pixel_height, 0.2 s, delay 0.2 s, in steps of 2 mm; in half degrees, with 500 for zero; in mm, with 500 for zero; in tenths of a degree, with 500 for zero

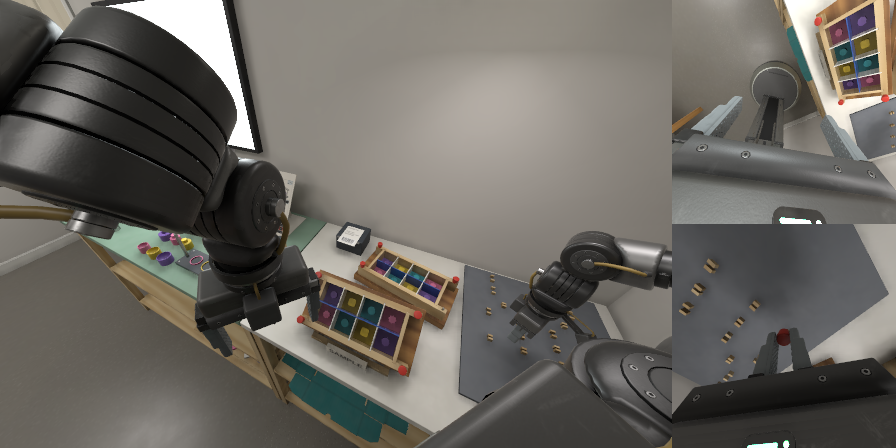R 473 586 295, 1 100 0, -85 1 -53, 18. L -90 306 164, 0 100 0, 91 0 40, 110. Base. Camera 1546, 0 60 80, 100 0 0

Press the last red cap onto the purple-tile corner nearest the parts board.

R473310490500500500482 L271326620 B500500500
